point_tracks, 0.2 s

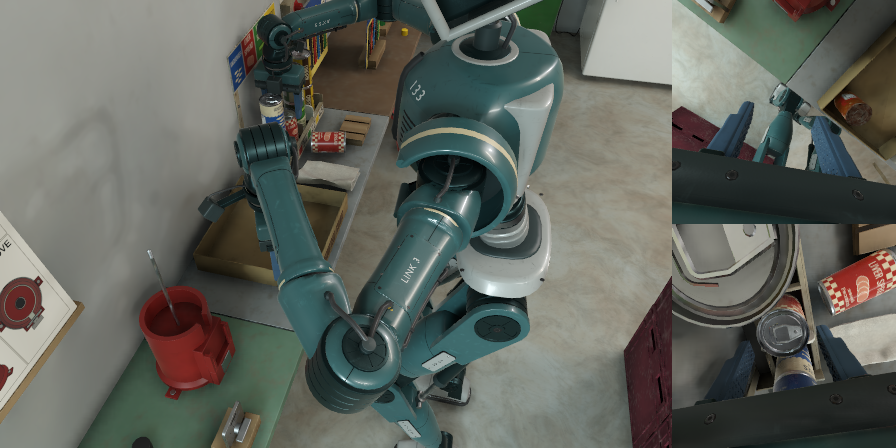R -128 -279 1368, 3 67 74, 96 18 -21, 66. L -90 49 866, 2 70 71, -17 -70 70, 61. Base. Camera 1692, -3 -70 -71
0: (277.6, 66.7, 1.279)
1: (266.6, 107.2, 1.377)
2: (299.5, 112.1, 1.359)
10: (269.3, 197.9, 0.781)
11: (274.8, 235.9, 0.895)
12: (279.7, 274.4, 0.838)
base: (0.000, 0.000, 0.000)

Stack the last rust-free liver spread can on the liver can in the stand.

0: (276.6, 57.3, 1.262)
1: (265.7, 99.1, 1.359)
2: (299.0, 103.8, 1.341)
10: (269.4, 198.1, 0.781)
11: (274.9, 236.0, 0.895)
12: (279.9, 274.5, 0.838)
base: (0.000, 0.000, 0.001)
